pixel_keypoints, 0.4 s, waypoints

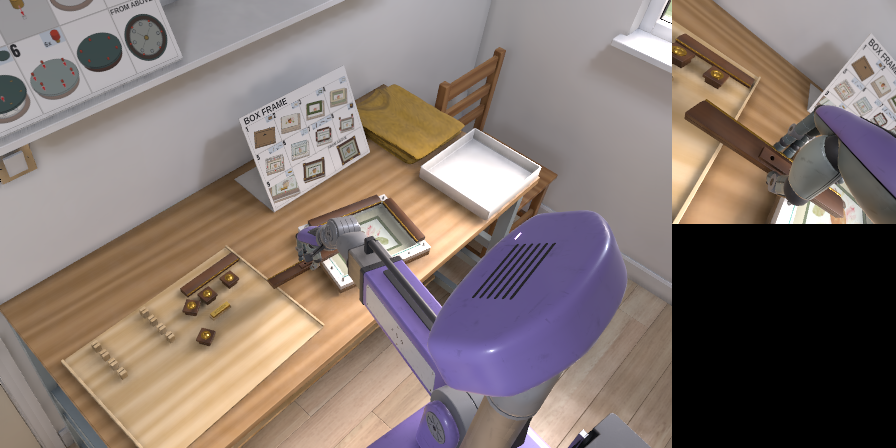R -74 95 1664, -6 69 72, -60 -60 53, 25, tips 15 25 122, 24 65 123, 6 65 123, -8 28 64, -17 31 56. Base. Camera 1390, 6 -68 -73

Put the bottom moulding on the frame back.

R530489525529541526523529522t501514496i499492498m499493498r500500499l501500501 B500500500
